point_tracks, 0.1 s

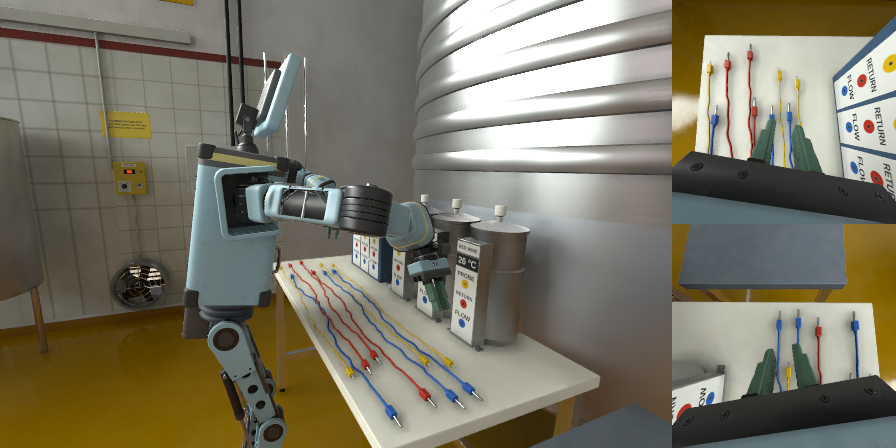R 273 214 826, 22 93 -29, -83 2 -56, 24. L -17 59 1553, -13 76 63, 99 5 14, 24. Base. Camera 546, 1 -98 -18
0: (425.9, 260.6, 0.860)
1: (445.3, 303.8, 0.838)
2: (434.4, 306.6, 0.813)
10: (334.7, 216.1, 1.477)
11: (336.0, 235.4, 1.556)
12: (327.1, 235.0, 1.549)
base: (0.000, 0.000, 0.000)

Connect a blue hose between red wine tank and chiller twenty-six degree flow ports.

0: (435.8, 277.1, 0.843)
1: (457.1, 321.8, 0.813)
2: (444.5, 325.0, 0.793)
10: (336.8, 225.2, 1.500)
11: (336.8, 242.8, 1.584)
12: (328.2, 243.0, 1.572)
